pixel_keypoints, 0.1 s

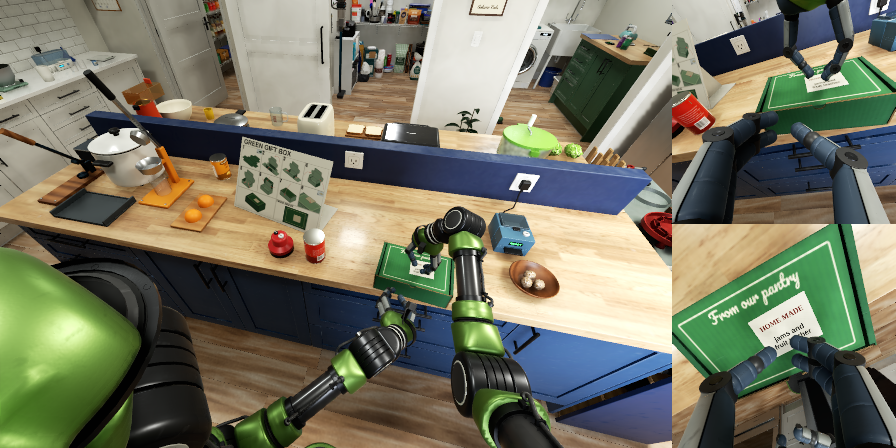R 264 129 858, 3 71 71, 77 44 -47, 15, tips 0 -17 146, 12 15 147, -12 15 147. L 169 207 776, 14 -42 90, 90 43 6, 14, tips 0 16 146, 12 -15 146, -12 -15 146. Base. Head 25 45. Camera 1717, 0 -71 -71

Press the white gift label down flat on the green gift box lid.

R589530498577564496585570501t500501500i500501500m500500500 L561655499564612500552602499t500500499i500500500m500500500 B500500500 E499500
